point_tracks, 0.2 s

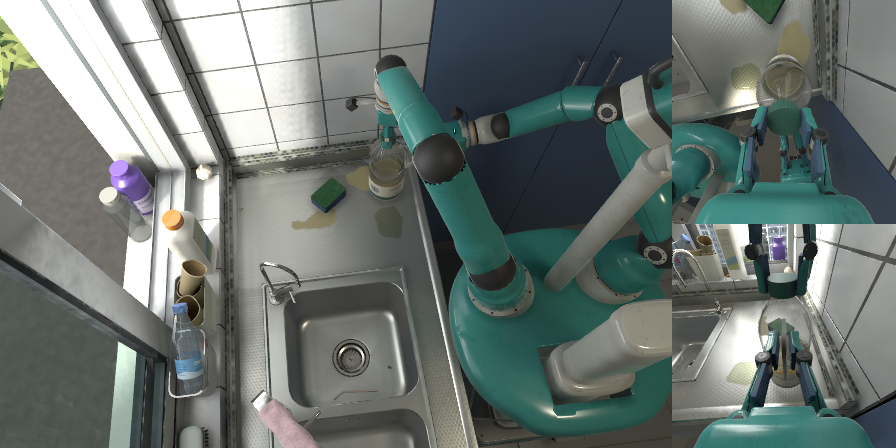R 212 -211 1368, -96 19 21, -7 -88 47, 12. L 137 -229 1326, 7 46 88, 15 -88 45, 40. Camera 2125, -6 -46 -88
0: (458.4, 135.0, 1.343)
1: (414.2, 149.6, 1.361)
2: (412.6, 140.1, 1.375)
10: (388.5, 104.7, 1.220)
11: (388.4, 126.3, 1.340)
12: (386.0, 144.8, 1.313)

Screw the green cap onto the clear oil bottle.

0: (458.3, 134.8, 1.344)
1: (413.9, 147.7, 1.364)
2: (412.8, 141.7, 1.373)
10: (388.4, 104.6, 1.221)
11: (388.2, 127.7, 1.338)
12: (386.1, 143.1, 1.315)
